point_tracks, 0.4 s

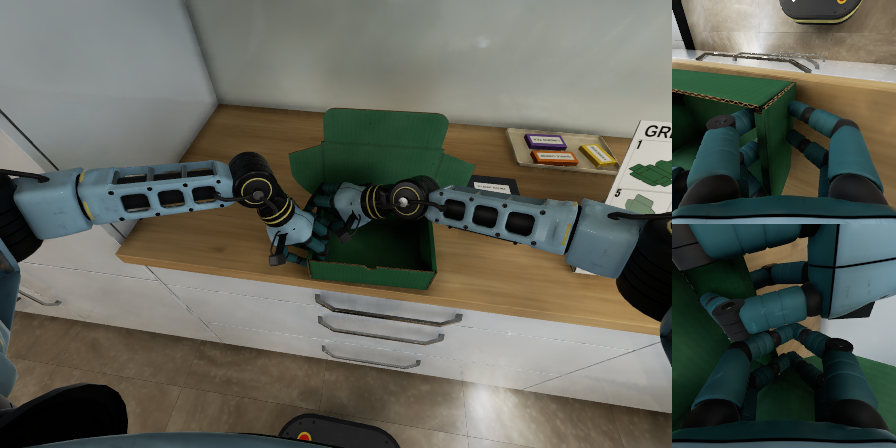R -44 -29 625, -77 6 63, -49 -69 -53, 0, tips 18 4 126, 19 11 132, -19 9 132, -19 1 127. L -47 63 619, 37 59 72, -92 14 35, 7, tips 18 11 127, 19 -13 129, -19 -13 129, -19 10 127. Base. Head 10 53. Camera 564, 0 -61 -80
0: (362.1, 202.8, 0.549)
1: (316.5, 212.2, 0.630)
2: (311.5, 205.3, 0.619)
3: (0.018, 0.004, 0.126)
4: (0.019, 0.011, 0.132)
5: (-0.019, 0.009, 0.132)
6: (-0.019, 0.001, 0.127)
10: (283.5, 218.3, 0.532)
11: (306.1, 254.1, 0.624)
12: (318.0, 252.7, 0.614)
13: (0.018, 0.011, 0.127)
14: (0.019, -0.013, 0.129)
15: (-0.019, -0.013, 0.129)
16: (-0.019, 0.010, 0.127)
base: (0.000, 0.000, 0.000)
head: (0.176, 0.920)

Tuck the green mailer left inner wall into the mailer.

0: (375.9, 185.8, 0.511)
1: (333.6, 206.3, 0.602)
2: (327.1, 199.4, 0.594)
3: (0.018, -0.011, 0.130)
4: (0.019, 0.009, 0.130)
5: (-0.019, 0.009, 0.130)
6: (-0.019, -0.009, 0.130)
10: (282.7, 210.8, 0.519)
11: (300.5, 249.2, 0.614)
12: (322.0, 246.8, 0.597)
13: (0.018, 0.022, 0.130)
14: (0.019, -0.023, 0.130)
15: (-0.019, -0.022, 0.130)
16: (-0.019, 0.023, 0.130)
